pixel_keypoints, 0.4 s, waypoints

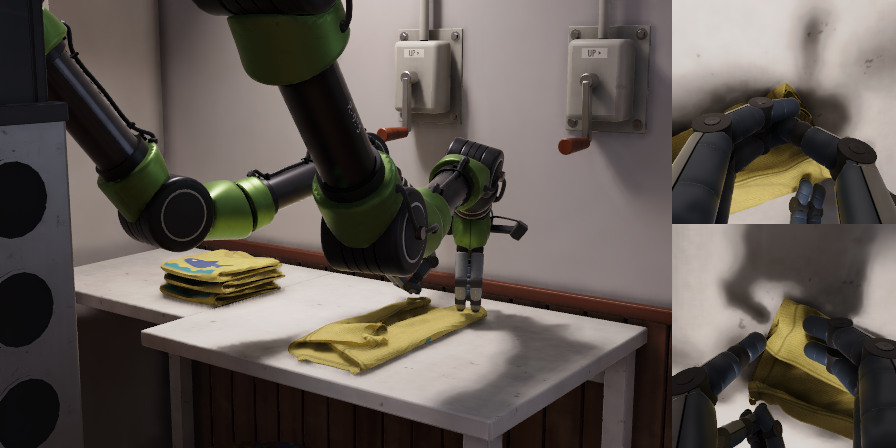R 209 114 1544, 0 96 28, -16 28 -95, 29, tips 0 -23 146, 12 23 147, -12 23 147. L 124 104 1598, 11 97 20, 92 -17 36, 0, tips 0 -4 137, 12 3 139, -12 3 139. Base. Camera 431, -1 -98 -18

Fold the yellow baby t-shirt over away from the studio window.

R630491499626595497625610493t500499499i500500500m500500500 L569482498584589498560594492t500525508i500476508m500476508
